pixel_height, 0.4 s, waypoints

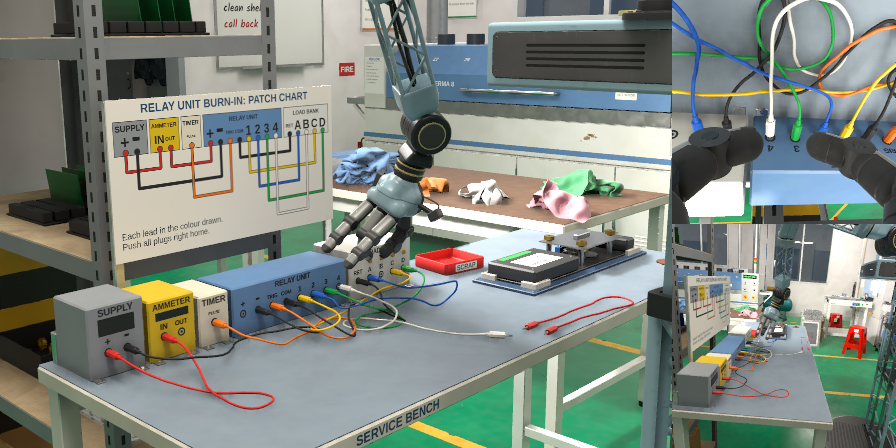R 76 435 1744, -33 93 18, -65 -9 -76, 31, tips 0 -28 165, 30 124 157, 0 27 168, -30 125 157. Base. Camera 571, 0 21 98, 100 1 0

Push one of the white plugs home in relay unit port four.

R376252136500500500621t500439512i500500500m500564510r500500500 B500500500
